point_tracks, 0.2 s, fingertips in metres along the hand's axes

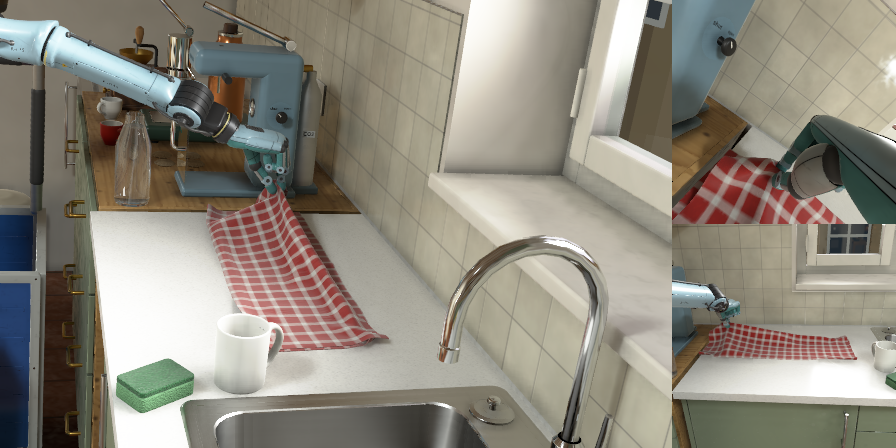R -127 -84 1996, 23 88 42, 93 -32 16, 0, tips 18 47 149, 20 65 150, 8 53 75, -12 51 67, -26 50 60. Camera 711, 11 -93 -34
0: (260.6, 132.1, 1.945)
1: (271.1, 185.2, 1.994)
2: (279.9, 182.3, 1.997)
3 thumb: (0.018, 0.047, 0.149)
4 index: (0.020, 0.065, 0.150)
5 middle: (0.008, 0.053, 0.075)
6 ring: (-0.012, 0.051, 0.067)
7 little: (-0.026, 0.050, 0.060)

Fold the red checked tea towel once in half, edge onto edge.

0: (258.7, 130.1, 1.943)
1: (270.6, 183.2, 1.992)
2: (279.4, 180.0, 1.995)
3 thumb: (0.019, 0.061, 0.144)
4 index: (0.022, 0.048, 0.145)
